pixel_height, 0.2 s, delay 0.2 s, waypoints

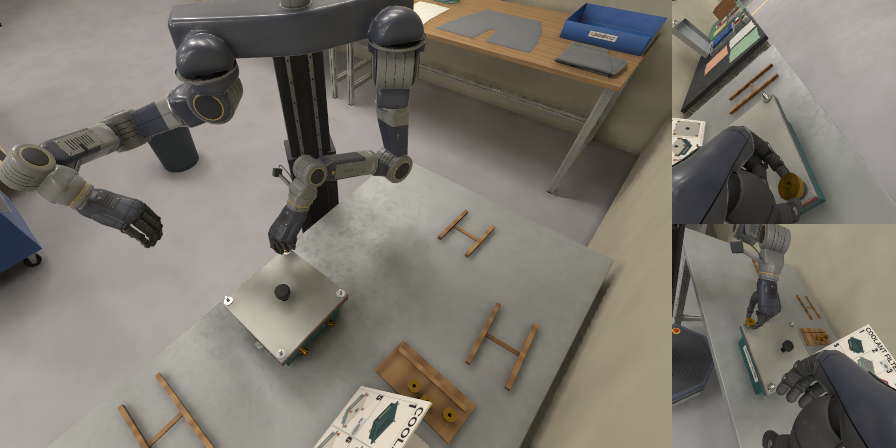R -469 595 498, -1 100 0, 100 1 -4, 40, tips 15 19 124, 21 74 126, 4 74 125, -13 75 122, -28 76 109. L -182 783 589, 0 100 0, 65 0 76, 14, tips 15 -28 124, 15 -67 125, 7 -45 63, -10 -43 56, -22 -42 51. Base. Camera 916, -4 76 65, 100 5 0

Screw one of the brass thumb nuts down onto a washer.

R143232322500500500501t500500500i500499500m500500500r500500500l500500500 L286246129500500500486t500490498i501510498m500500501r500500500l500500500 B500500500
